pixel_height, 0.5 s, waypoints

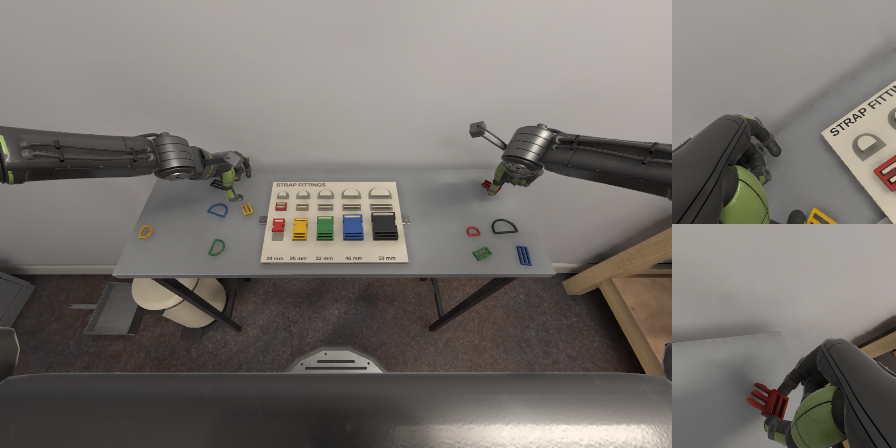R 405 521 442, 0 100 0, 75 0 66, 12, tips 15 28 124, 15 65 125, 7 45 63, -10 42 56, -22 42 51. L -233 530 450, 16 99 -3, -11 -1 -99, 39, tips 15 -10 115, 15 -84 116, 6 -43 74, -10 -41 66, -21 -39 60. Base. Head 0 57. Camera 571, 0 84 54, 100 0 0

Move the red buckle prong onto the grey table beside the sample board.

R451201043499502500488t501518495i503482494m500500500r500500500l500500500 L226180039501413501501t500500500i500500500m500500500r500500499l500500499 B500500500
